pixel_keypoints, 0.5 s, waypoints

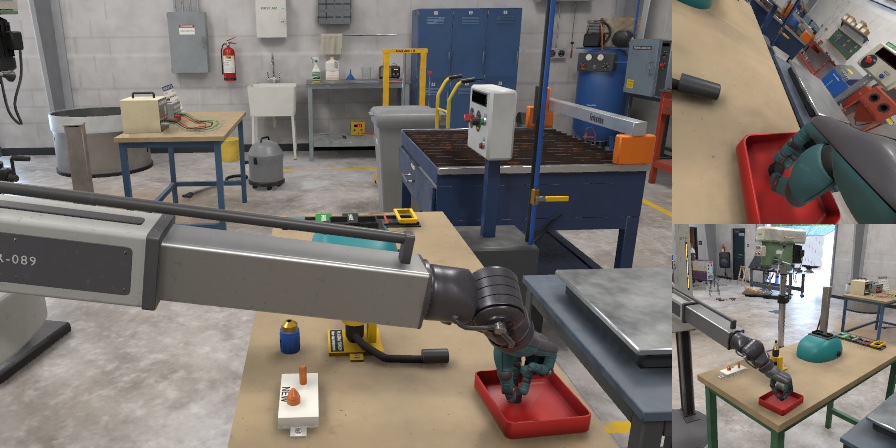R 281 258 932, 6 95 30, 64 -27 72, 13, tips 15 33 122, 24 61 123, 6 61 123, -7 29 65, -17 31 57. Camera 553, -1 -95 -30

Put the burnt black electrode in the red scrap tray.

R677612494667727488681706501t500492500i500509500m500509500r499501506l500500510
